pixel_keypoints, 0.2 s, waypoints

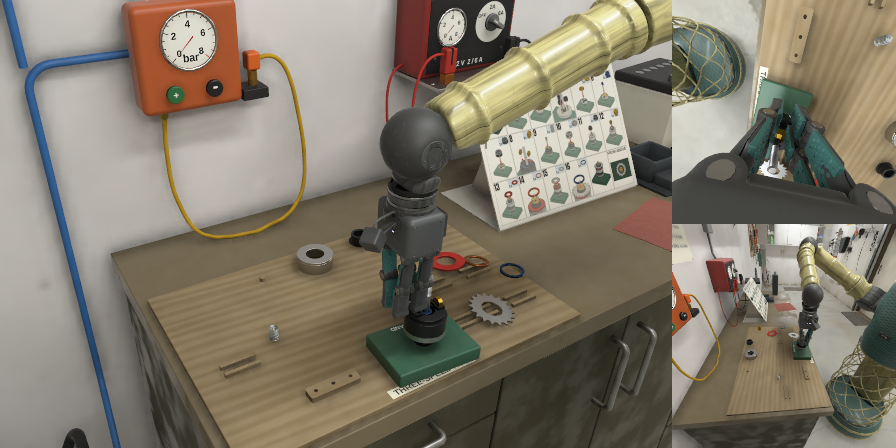R 95 102 871, 0 86 51, -45 -45 77, 14. Camera 654, 1 -86 -51

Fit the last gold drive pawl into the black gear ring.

R572500501571616507563604495
